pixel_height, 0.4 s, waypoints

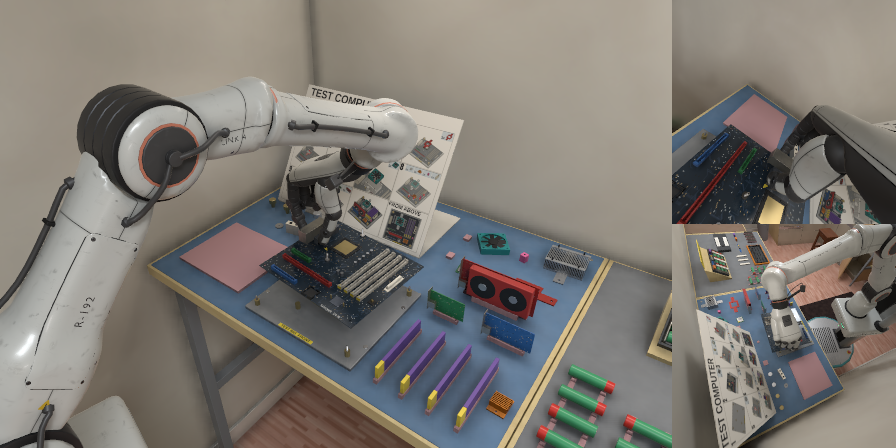R -69 568 830, -9 100 5, -77 -10 63, 21, tips 25 35 177, 22 91 177, 9 64 89, -14 61 80, -31 59 72. Base. Camera 667, -2 56 83, 100 4 0

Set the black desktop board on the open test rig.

R318240073498500499485t501541485i506467487m500500500r500500500l501500500 B500500500
